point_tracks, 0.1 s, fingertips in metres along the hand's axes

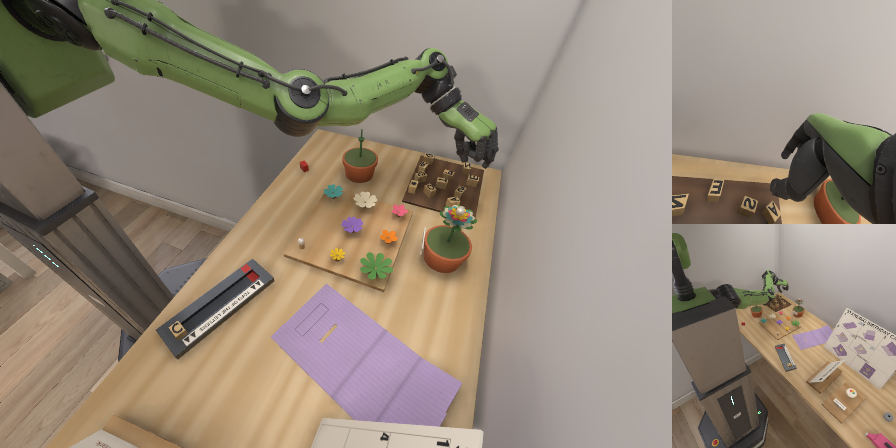R 314 -145 715, 25 70 66, 67 37 -65, 20, tips 15 23 124, 15 72 126, 6 43 74, -10 40 66. Base. Camera 565, -1 -67 -74
0: (476.4, 108.7, 0.635)
1: (465.8, 156.7, 0.728)
2: (482.6, 160.9, 0.702)
3 thumb: (0.015, 0.023, 0.124)
4 index: (0.015, 0.072, 0.126)
5 middle: (0.006, 0.043, 0.074)
6 ring: (-0.010, 0.040, 0.066)
base: (0.000, 0.000, 0.000)

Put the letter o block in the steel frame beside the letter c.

0: (465.3, 123.3, 0.660)
1: (450.4, 167.3, 0.756)
2: (464.6, 174.2, 0.731)
6 ring: (-0.010, 0.041, 0.066)
